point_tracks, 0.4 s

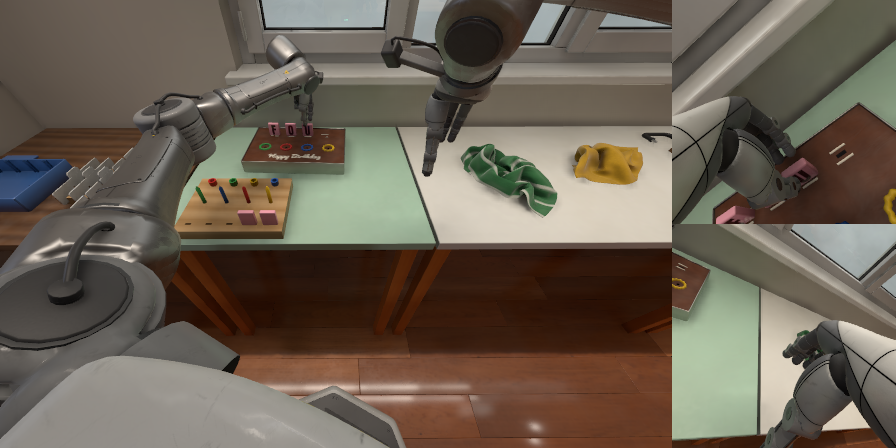R 172 -135 443, 0 67 74, 43 -67 61, 104, tips 9 -10 133, 25 112 135, 7 113 135, -11 113 131. L -102 -361 842, 0 67 74, -9 74 -67, 24, tips 15 -30 134, 26 -70 135, 7 -70 135, -11 -44 69. Base. Camera 485, 0 -67 -74
0: (453.6, 74.1, 0.354)
1: (422.5, 166.6, 0.405)
2: (436.2, 133.3, 0.480)
3: (0.009, -0.010, 0.133)
4: (0.025, 0.112, 0.135)
5: (0.007, 0.113, 0.135)
6: (-0.011, 0.113, 0.131)
10: (301.7, 79.5, 0.753)
11: (304.2, 121.0, 0.828)
12: (306.3, 115.2, 0.857)
13: (0.015, -0.030, 0.134)
14: (0.026, -0.070, 0.135)
15: (0.007, -0.070, 0.135)
16: (-0.011, -0.044, 0.069)
base: (0.000, 0.000, 0.000)

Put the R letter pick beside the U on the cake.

0: (453.4, 74.0, 0.354)
1: (422.4, 166.5, 0.405)
2: (436.1, 133.3, 0.480)
10: (298.1, 72.7, 0.713)
11: (299.5, 116.8, 0.788)
12: (305.3, 111.2, 0.816)
15: (0.007, -0.071, 0.135)
16: (-0.011, -0.044, 0.071)
